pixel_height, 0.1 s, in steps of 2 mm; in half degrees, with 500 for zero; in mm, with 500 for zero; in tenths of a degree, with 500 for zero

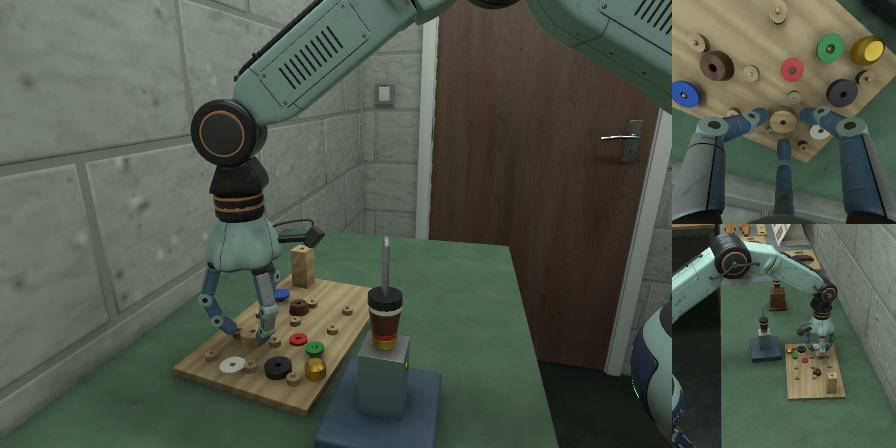R -120 287 476, 1 100 0, -39 0 -92, 41, tips 0 -29 147, 25 15 147, -25 14 146. Base. Camera 1190, -1 30 95, 100 2 0

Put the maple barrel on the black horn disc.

R252328446500500500501t500500500i500500500m500500500 B500500500
